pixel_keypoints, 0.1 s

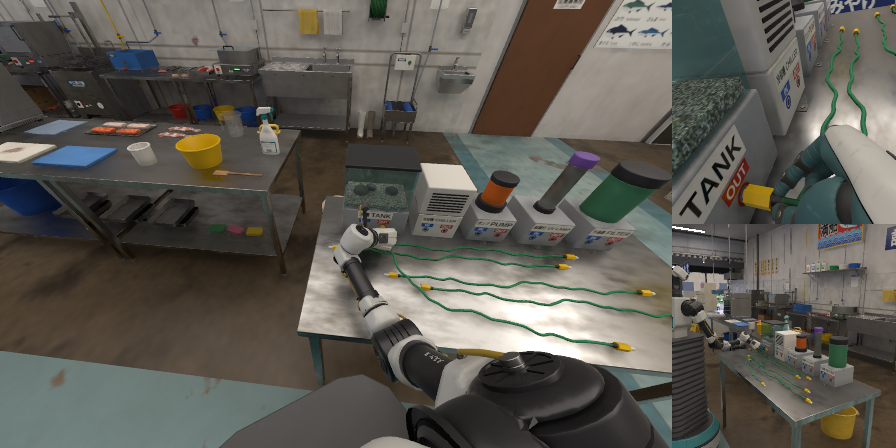R 179 33 856, 8 -2 100, 99 8 -8, 0, tips 9 39 123, 16 57 125, 6 44 64, -10 41 57, -22 41 52. Base. Head -24 42. Camera 660, 1 -72 -69

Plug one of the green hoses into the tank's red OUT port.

R550514505541509505549510504t509528487i506471485m500501499r500500500l500500500 B500500500 E500500
